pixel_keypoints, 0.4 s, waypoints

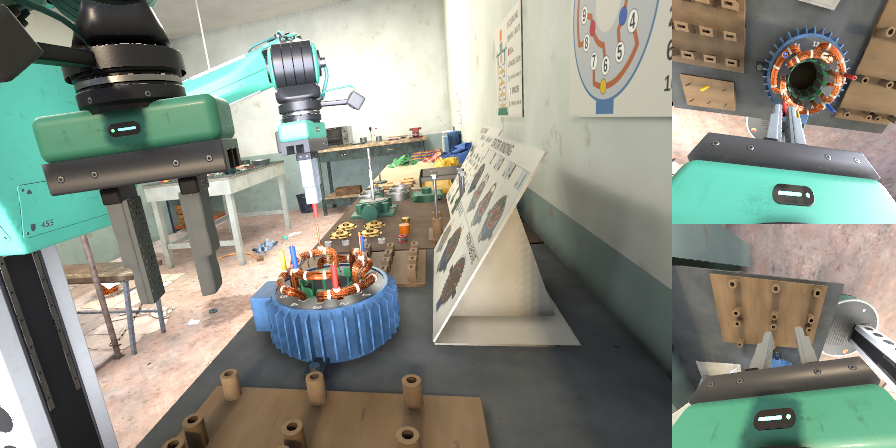R -113 40 280, 14 96 23, -99 14 -1, 32. L -38 -48 653, 14 97 20, -24 22 -95, 7. Base. Camera 1122, -13 -96 -23

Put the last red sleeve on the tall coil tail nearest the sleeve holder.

R300326496380573499308589501 L467352501475461506479459496 B500500500
